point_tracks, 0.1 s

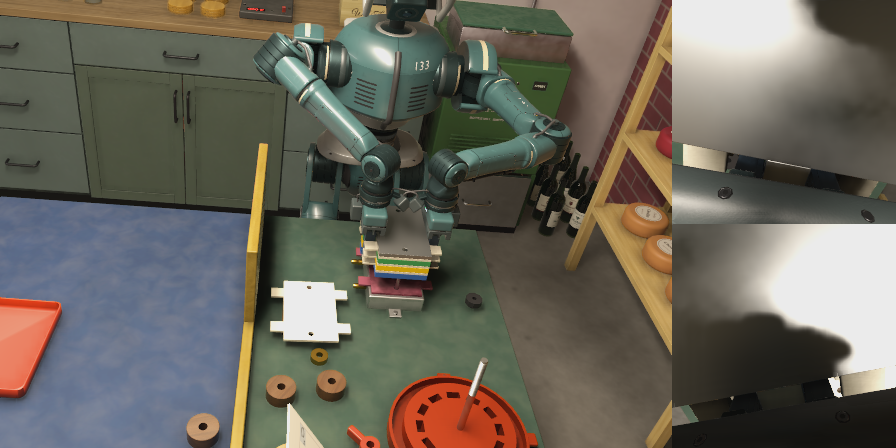R 65 48 1438, -11 80 60, 3 60 -80, 26. L 198 57 1450, -11 80 59, -3 -60 80, 26. Base. Camera 989, 11 -79 -60
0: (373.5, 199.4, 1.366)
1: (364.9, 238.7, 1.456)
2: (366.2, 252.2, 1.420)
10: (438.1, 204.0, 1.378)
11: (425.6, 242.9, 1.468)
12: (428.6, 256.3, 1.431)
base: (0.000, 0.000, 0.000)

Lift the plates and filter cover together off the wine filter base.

0: (375.7, 187.1, 1.349)
1: (367.0, 229.0, 1.435)
2: (368.1, 239.8, 1.406)
10: (440.9, 192.0, 1.361)
11: (428.4, 233.5, 1.447)
12: (431.0, 244.1, 1.417)
